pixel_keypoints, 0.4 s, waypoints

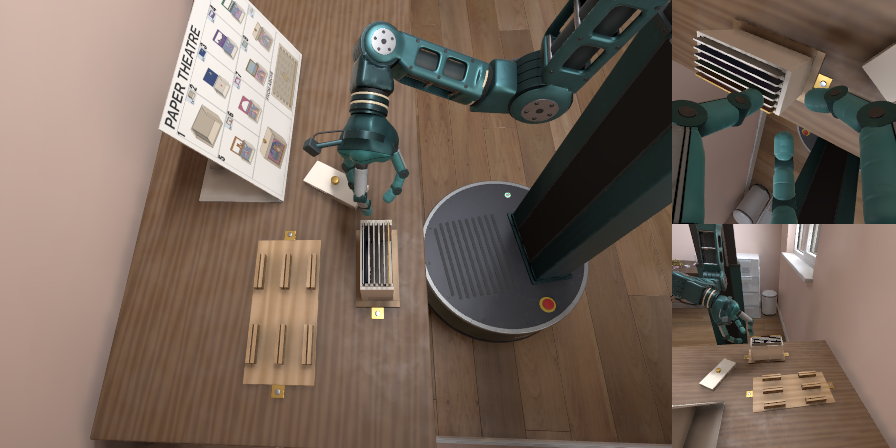R 63 -46 731, 10 77 63, 34 -63 70, 40, tips 0 -28 153, 25 14 153, -25 14 153. Base. Camera 788, -10 -40 -91

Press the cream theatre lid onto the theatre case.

R509357540512446574510410559t500500500i501500500m500500500 B500500500
